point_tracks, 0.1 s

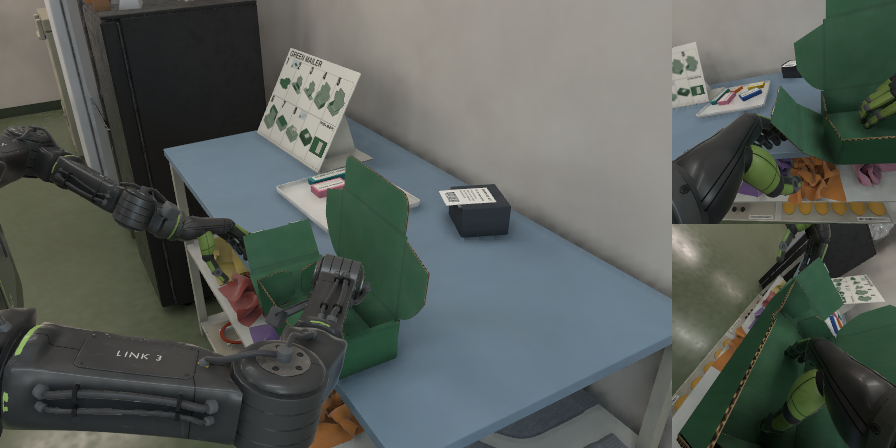R 0 194 1026, 26 79 56, -39 -45 81, 96, tips 15 -12 122, 20 104 124, 4 107 125, -12 106 122, -28 103 103. L -193 83 1154, 48 85 24, -67 53 -52, 58, tips 15 -10 125, 21 -83 125, 4 -83 126, -13 -83 122, -28 -85 109. Base. Camera 1437, -3 -88 -48
0: (316.0, 283.5, 0.959)
1: (348.4, 354.2, 0.979)
2: (322.7, 314.5, 1.073)
3: (0.015, -0.012, 0.122)
4: (0.020, 0.104, 0.124)
5: (0.004, 0.107, 0.125)
6: (-0.012, 0.106, 0.122)
7: (-0.028, 0.103, 0.103)
10: (204.7, 213.2, 1.125)
11: (221.8, 276.2, 1.133)
12: (251.8, 253.9, 1.174)
13: (0.015, -0.010, 0.125)
14: (0.021, -0.083, 0.125)
15: (0.004, -0.083, 0.126)
16: (-0.013, -0.083, 0.122)
17: (-0.028, -0.085, 0.109)
base: (0.000, 0.000, 0.000)

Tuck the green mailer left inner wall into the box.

0: (316.7, 291.6, 0.967)
1: (348.1, 361.2, 0.985)
2: (324.9, 325.8, 1.074)
3: (0.019, -0.008, 0.123)
4: (0.022, 0.091, 0.127)
7: (-0.028, 0.104, 0.102)
10: (202.8, 216.9, 1.088)
11: (230.9, 275.4, 1.115)
12: (252.9, 254.3, 1.140)
13: (0.016, -0.028, 0.123)
14: (0.021, -0.073, 0.125)
15: (0.004, -0.078, 0.125)
16: (-0.013, -0.078, 0.122)
17: (-0.028, -0.081, 0.109)
